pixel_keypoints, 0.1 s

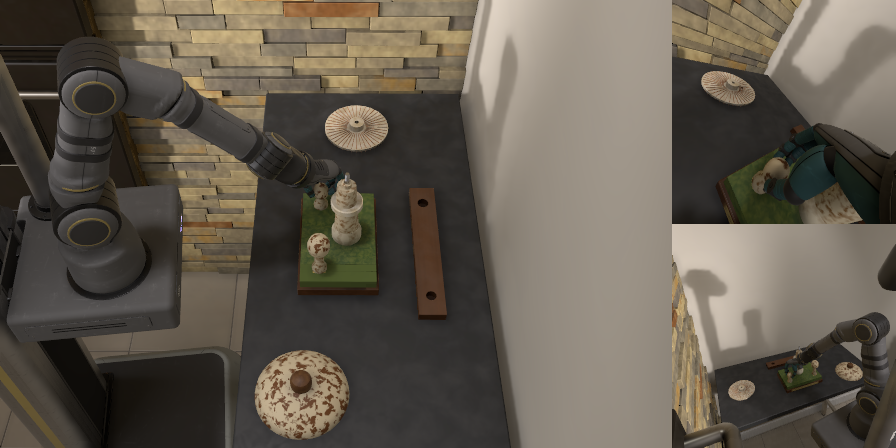R -28 -65 1380, -5 48 88, 92 -31 22, 22, tips 13 21 104, 20 55 105, 5 55 105. Base. Camera 1134, 0 -62 -79

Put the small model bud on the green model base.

R487395500472454500496442501t500500500i500502500m500501500 B500500500
